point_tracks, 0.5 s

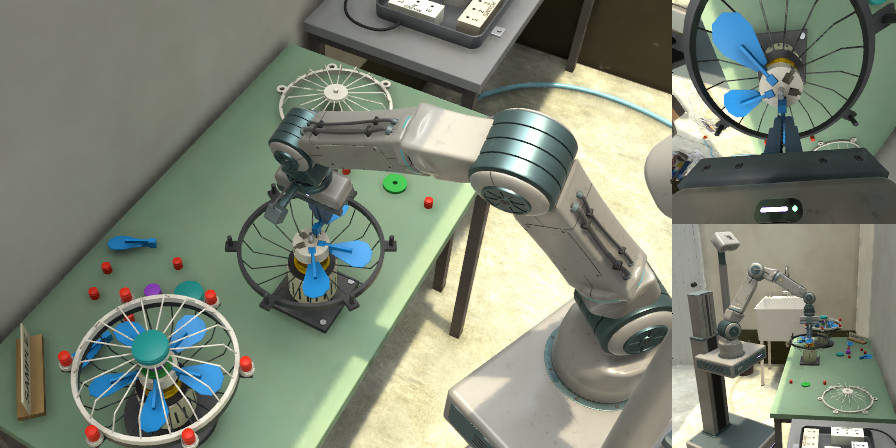R -21 -18 1330, 13 44 89, -87 -38 32, 4. Base. Camera 1199, 0 -64 -77
0: (310.9, 175.6, 1.224)
1: (328.6, 214.9, 1.327)
2: (316.0, 209.5, 1.334)
base: (0.000, 0.000, 0.000)

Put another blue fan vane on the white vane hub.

0: (311.7, 177.4, 1.232)
1: (328.1, 217.5, 1.334)
2: (316.2, 212.4, 1.341)
